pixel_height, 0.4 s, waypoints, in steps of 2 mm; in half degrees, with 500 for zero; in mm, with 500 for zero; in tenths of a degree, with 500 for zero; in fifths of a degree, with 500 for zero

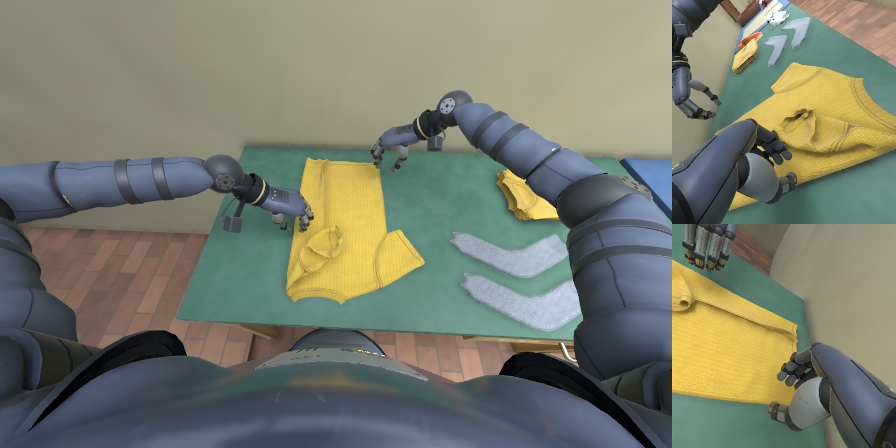R 151 478 505, -5 100 0, -94 -5 35, 30, tips 15 24 125, 21 69 125, 4 69 125, -12 70 121, -28 72 109. L -108 506 304, 0 100 0, -99 0 -13, 18, tips 15 -32 124, 21 -63 125, 4 -65 125, -12 -65 122, -27 -67 110. Base. Head 3 58. Camera 1370, 0 85 53, 100 0 0

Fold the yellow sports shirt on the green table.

R382161439501500500501t500500500i500500500m500500500r500500500l500500500 L319247414500501500502t500502500i500500500m500499500r500500500l500499500 B500500500 E499500
